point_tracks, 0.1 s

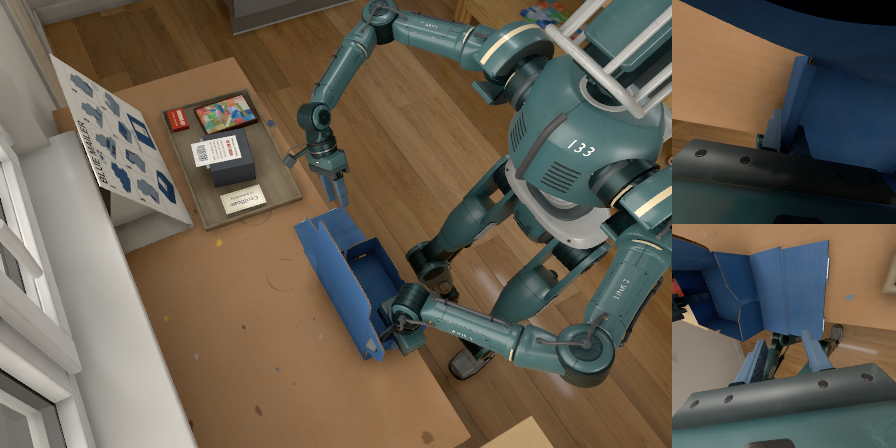R 4 -62 1303, 26 86 44, -52 -26 81, 48. L 127 260 1187, -7 53 84, -46 -77 44, 9. Base. Camera 1156, 6 -53 -85
0: (323.4, 152.2, 1.250)
1: (344.0, 200.8, 1.275)
2: (329.4, 194.6, 1.331)
10: (402.4, 319.9, 1.085)
11: (389.4, 335.0, 1.193)
12: (396.1, 346.3, 1.180)
base: (0.000, 0.000, 0.000)

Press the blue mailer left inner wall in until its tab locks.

0: (323.0, 151.7, 1.295)
1: (340.6, 200.1, 1.312)
2: (329.7, 193.7, 1.371)
10: (401.9, 320.7, 1.088)
11: (390.3, 337.3, 1.194)
12: (394.9, 345.1, 1.185)
